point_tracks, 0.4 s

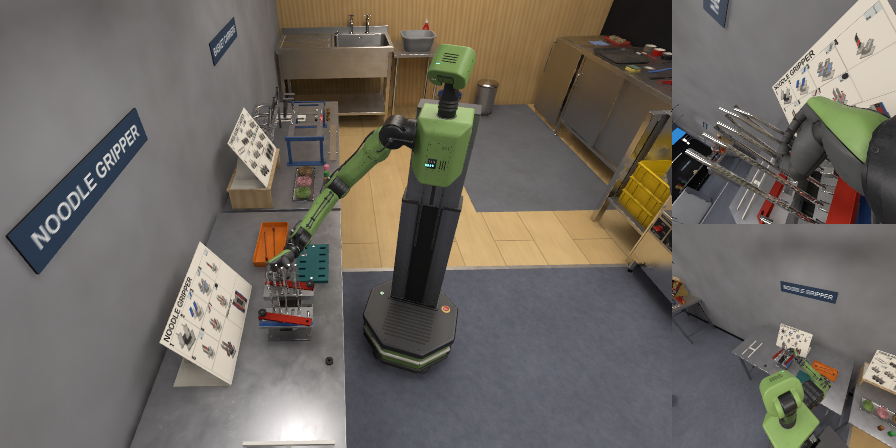R -195 203 1279, 23 73 -64, -97 16 -17, 0, tips 18 38 107, 19 53 108, 7 45 64, -11 43 57. Base. Camera 1973, -2 -76 -65
0: (274.5, 254.2, 1.356)
1: (281.7, 280.9, 1.281)
2: (275.9, 282.0, 1.277)
3: (0.018, 0.038, 0.107)
4: (0.019, 0.053, 0.108)
5: (0.007, 0.045, 0.064)
6: (-0.011, 0.043, 0.057)
base: (0.000, 0.000, 0.000)

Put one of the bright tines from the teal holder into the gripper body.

0: (275.0, 255.1, 1.359)
1: (282.0, 281.8, 1.284)
2: (276.3, 282.9, 1.280)
3: (0.019, 0.041, 0.105)
4: (0.019, 0.049, 0.106)
5: (0.007, 0.044, 0.064)
base: (0.000, 0.000, 0.001)
